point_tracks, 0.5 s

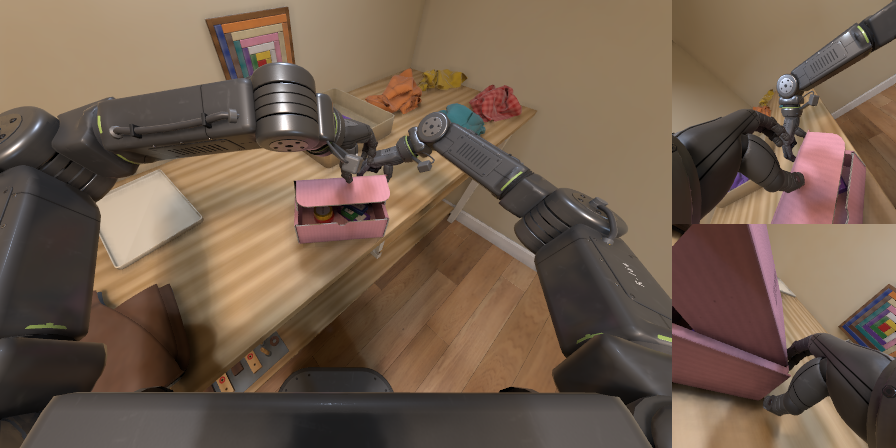R 99 -114 630, -18 64 75, -95 -30 2, 45, tips 13 11 105, 20 68 105, 6 68 105, -8 34 55, -18 33 50. L 41 -106 416, 16 45 88, -59 76 -29, 45, tips 12 -11 104, 20 -68 105, 6 -68 105, -8 -34 55, -18 -33 50. Base. Head 0 52. Camera 1279, 0 -61 -79
0: (385.4, 143.9, 0.541)
1: (381.4, 185.8, 0.630)
2: (359.4, 179.1, 0.631)
3: (0.013, 0.011, 0.105)
4: (0.020, 0.068, 0.105)
5: (0.006, 0.068, 0.105)
6: (-0.008, 0.034, 0.055)
7: (-0.018, 0.033, 0.050)
10: (351.1, 107.4, 0.311)
11: (347.3, 178.1, 0.407)
12: (366.7, 154.3, 0.426)
13: (0.012, -0.011, 0.104)
14: (0.020, -0.068, 0.105)
15: (0.006, -0.068, 0.105)
16: (-0.008, -0.034, 0.055)
17: (-0.018, -0.033, 0.050)
base: (0.000, 0.000, 0.000)
head: (0.001, 0.909)

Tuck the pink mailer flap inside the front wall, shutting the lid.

0: (385.5, 144.2, 0.541)
1: (381.5, 186.0, 0.630)
2: (359.6, 179.3, 0.631)
5: (0.005, 0.068, 0.105)
10: (376.1, 112.9, 0.319)
11: (365.9, 180.3, 0.416)
12: (384.1, 156.8, 0.434)
15: (0.005, -0.068, 0.105)
